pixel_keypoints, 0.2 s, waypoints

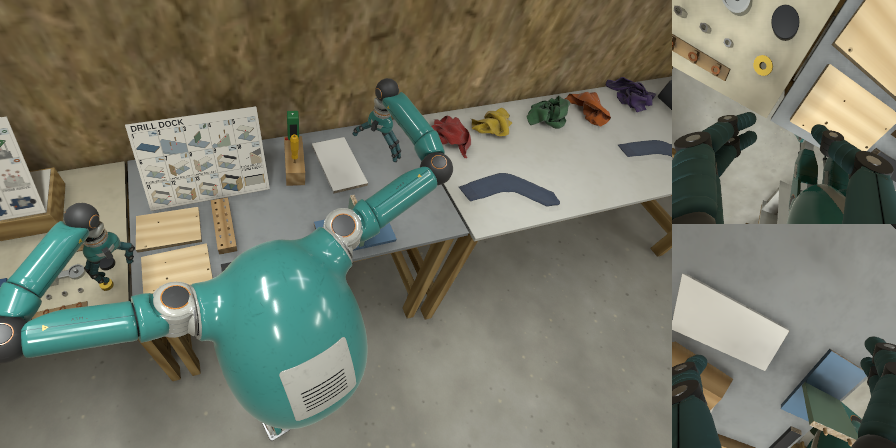R 139 -273 1510, -8 59 81, 79 53 -31, 126, tips 0 -90 136, 12 89 137, -12 89 137. L -618 123 1209, -7 59 81, 70 -55 46, 60, tips 0 39 145, 12 -38 146, -12 -38 146. Base. Camera 1235, 7 -58 -81

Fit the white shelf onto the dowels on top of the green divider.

R544341511526363516551399504i500500499m500500500 L265529500295549502267578499t500499500i500500500m500500500 B500500500
